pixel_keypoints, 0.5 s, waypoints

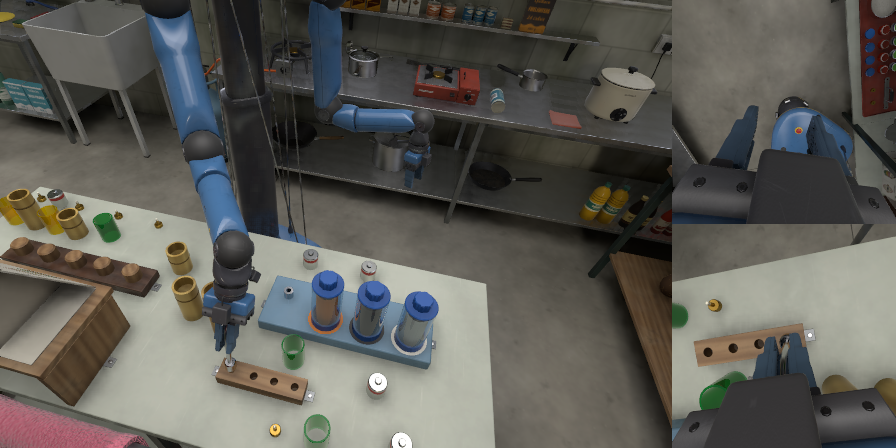R -238 260 825, -16 94 30, -97 -20 12, 14. L 276 -158 1364, 1 75 66, -62 53 -58, 56. Base. Camera 925, 6 -71 -70

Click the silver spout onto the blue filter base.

R412554510411629515402626512 L580389500 B500500500
